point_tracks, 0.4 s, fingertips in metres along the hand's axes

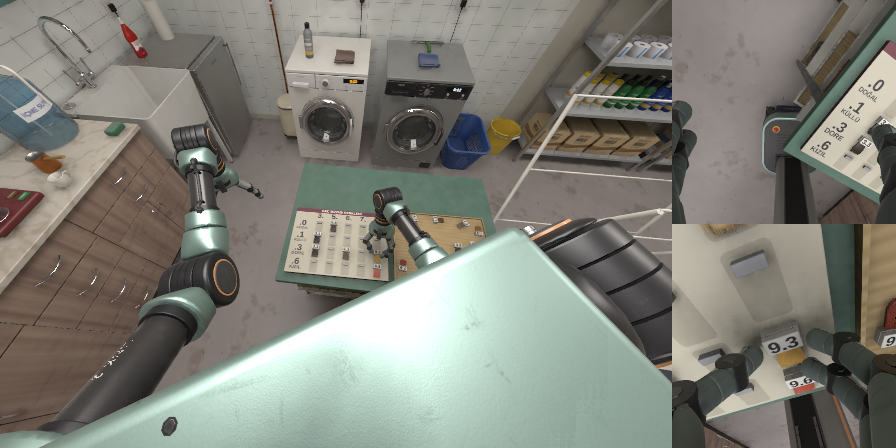R 157 105 847, -1 78 63, 93 24 -27, 29, tips 0 -24 146, 12 24 147, -12 20 146. L -313 -66 704, 0 50 87, 91 -35 20, 126, tips 0 75 145, 12 -74 147, -12 -74 147. Base. Head -24 60. Camera 829, 0 -50 -87
0: (381.1, 226.3, 0.772)
1: (370.2, 248.9, 0.854)
2: (383.0, 252.4, 0.841)
3 thumb: (0.000, -0.024, 0.146)
4 index: (0.012, 0.024, 0.147)
5 middle: (-0.012, 0.020, 0.146)
10: (218.1, 175.9, 0.600)
11: (258.2, 194.3, 0.719)
12: (211.5, 209.9, 0.689)
13 thumb: (0.000, 0.075, 0.145)
14 index: (0.012, -0.074, 0.147)
15 middle: (-0.012, -0.074, 0.147)
base: (0.000, 0.000, 0.000)
head: (-0.419, 1.048)

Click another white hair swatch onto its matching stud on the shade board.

0: (386.0, 224.9, 0.758)
1: (374.1, 247.8, 0.841)
2: (388.4, 251.7, 0.826)
3 thumb: (0.000, -0.026, 0.146)
4 index: (0.012, 0.025, 0.146)
5 middle: (-0.012, 0.024, 0.147)
10: (218.1, 176.0, 0.600)
11: (258.2, 194.4, 0.719)
12: (211.5, 210.0, 0.689)
